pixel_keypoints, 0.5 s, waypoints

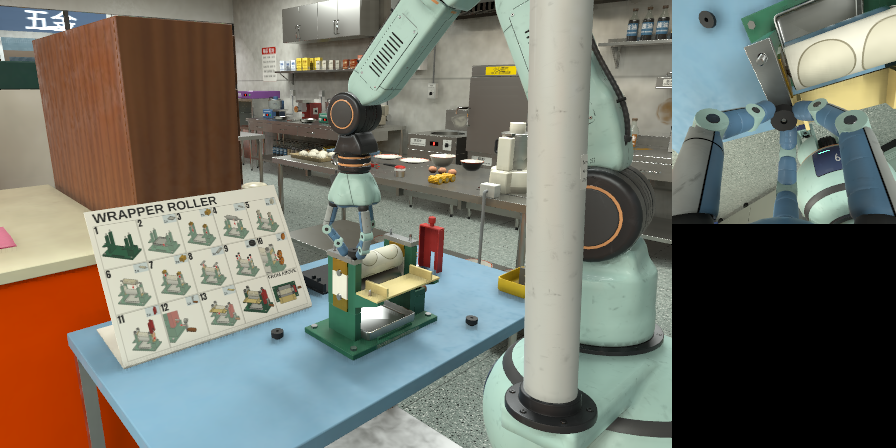R 35 48 944, 1 96 27, 99 3 -13, 19, tips 0 -18 146, 15 9 146, -12 12 146. Base. Camera 501, 0 -96 -27

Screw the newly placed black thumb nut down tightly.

R516443500504536501529537500t500495500i504502500m496502500 B499500500
